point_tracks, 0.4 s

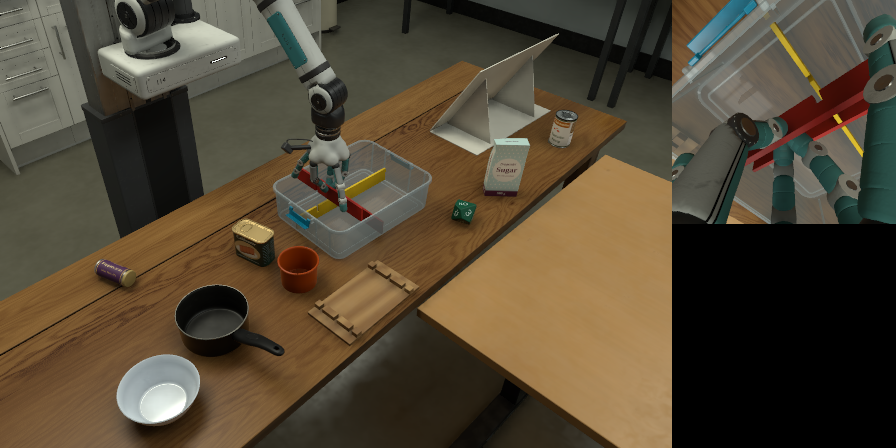R -21 -96 1494, -1 77 64, 74 -42 52, 3, tips 0 -9 146, 92 -30 144, 6 8 147, -6 8 147, -90 -29 145. Base. Camera 1011, 1 -77 -64
0: (326.9, 144.2, 1.417)
1: (323.4, 186.7, 1.488)
2: (330.2, 183.1, 1.500)
3: (0.000, -0.009, 0.146)
4: (0.092, -0.030, 0.144)
5: (0.006, 0.008, 0.147)
6: (-0.006, 0.008, 0.147)
7: (-0.090, -0.029, 0.145)
base: (0.000, 0.000, 0.000)

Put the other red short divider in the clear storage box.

0: (326.6, 158.3, 1.443)
1: (323.7, 199.2, 1.514)
2: (329.6, 196.1, 1.524)
3: (-0.001, 0.006, 0.137)
5: (-0.006, -0.007, 0.136)
6: (0.003, -0.001, 0.140)
7: (-0.089, -0.029, 0.145)
